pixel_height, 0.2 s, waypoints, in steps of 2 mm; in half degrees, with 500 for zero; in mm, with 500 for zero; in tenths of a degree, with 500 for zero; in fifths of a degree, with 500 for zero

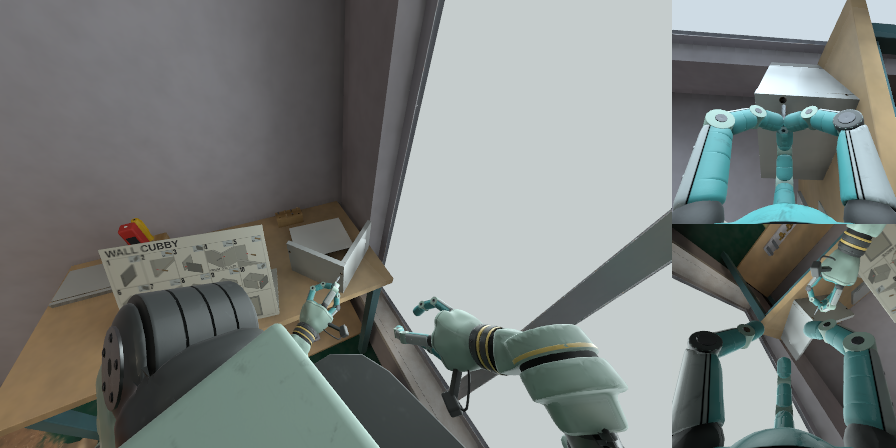R 162 466 205, -35 78 51, -54 -62 58, 50, tips 0 -33 147, 28 17 146, -28 17 146. L -6 598 396, 46 0 89, 49 83 -25, 2, tips 0 9 131, 8 -5 132, -8 -4 132. Base. Head 46 41. Camera 1506, 0 66 75, 100 0 0

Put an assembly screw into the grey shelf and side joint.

R414327520i500500500m500500500 L334283454502497499498t500497498i497502498m503502498 B500500500
